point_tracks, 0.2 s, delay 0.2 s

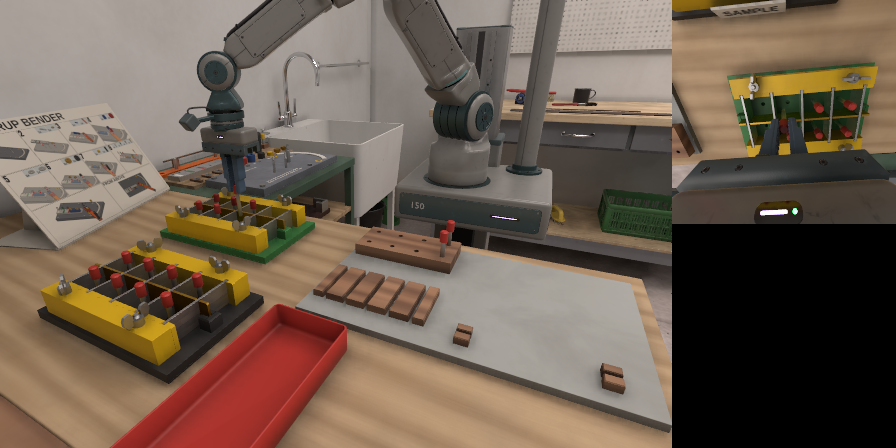R -209 -80 803, 3 92 40, -88 -16 44, 12. Base. Camera 371, -3 -92 -40
0: (226.9, 127.0, 0.755)
1: (241.3, 185.9, 0.795)
2: (229.5, 184.1, 0.810)
base: (0.000, 0.000, 0.000)

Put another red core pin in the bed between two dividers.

0: (226.0, 144.6, 0.770)
1: (237.7, 201.2, 0.813)
2: (230.3, 199.9, 0.822)
